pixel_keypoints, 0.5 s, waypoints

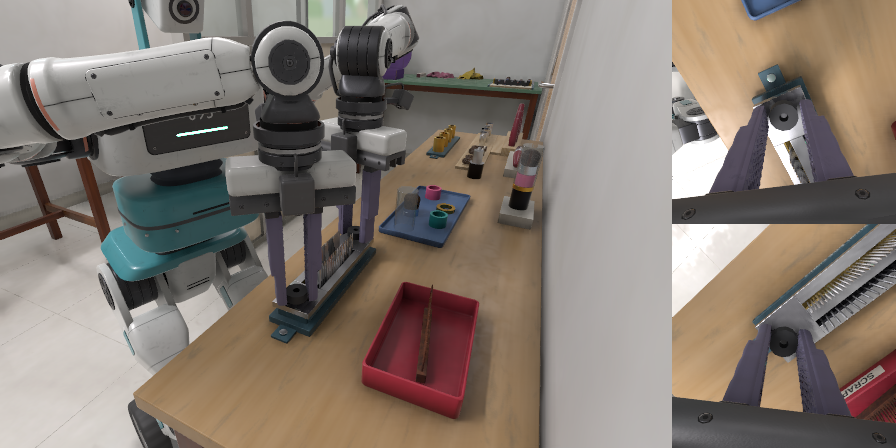R -49 81 456, -1 89 46, 97 -11 24, 26. L 32 9 598, -1 89 45, 74 31 -60, 33. Base. Camera 326, 2 -89 -45

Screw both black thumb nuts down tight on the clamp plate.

R457462502456591527465602473 L522398501517511513520503489
